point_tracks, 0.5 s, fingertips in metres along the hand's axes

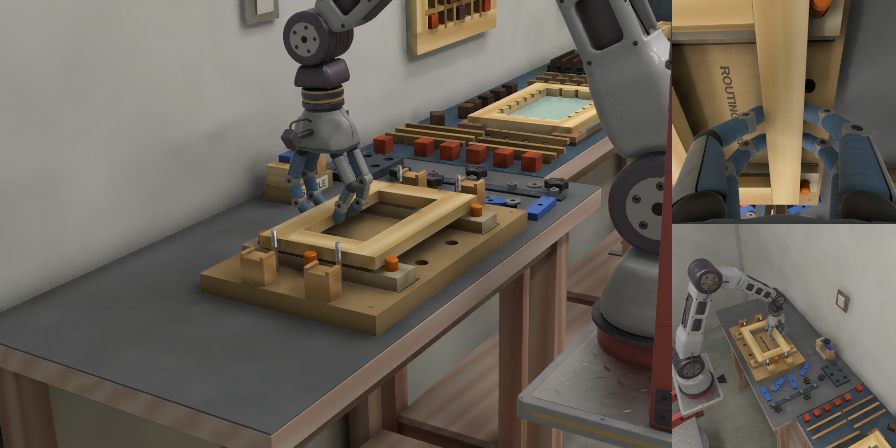R -8 -23 1523, 6 94 32, -83 -13 55, 35, tips 19 -25 145, 18 26 146, -18 26 145, -18 -25 146. Base. Camera 531, -5 -94 -34
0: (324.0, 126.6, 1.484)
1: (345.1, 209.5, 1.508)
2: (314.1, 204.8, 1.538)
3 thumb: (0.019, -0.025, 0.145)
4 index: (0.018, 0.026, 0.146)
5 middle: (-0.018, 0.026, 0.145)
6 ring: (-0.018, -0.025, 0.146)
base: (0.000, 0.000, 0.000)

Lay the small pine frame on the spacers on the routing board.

0: (324.0, 128.4, 1.485)
1: (341.0, 210.6, 1.513)
2: (318.3, 207.1, 1.535)
3 thumb: (0.018, -0.008, 0.138)
4 index: (0.018, 0.000, 0.135)
5 middle: (-0.018, 0.000, 0.134)
6 ring: (-0.018, 0.000, 0.135)
